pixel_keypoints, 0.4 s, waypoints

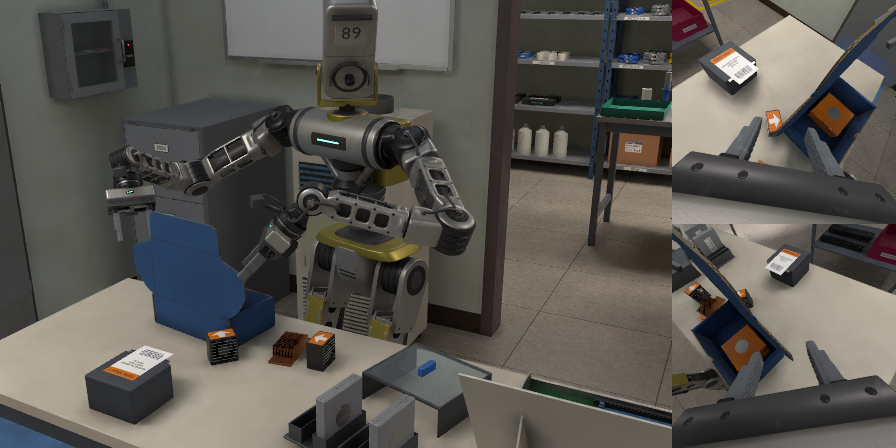R -471 30 1735, 23 90 -38, -94 11 -31, 60. L -187 93 1538, -68 70 25, 2 -32 95, 60. Base. Camera 791, -1 -95 -32

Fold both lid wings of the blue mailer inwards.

R295457498317520498285526499 L445511502410560500406581504 B500500500
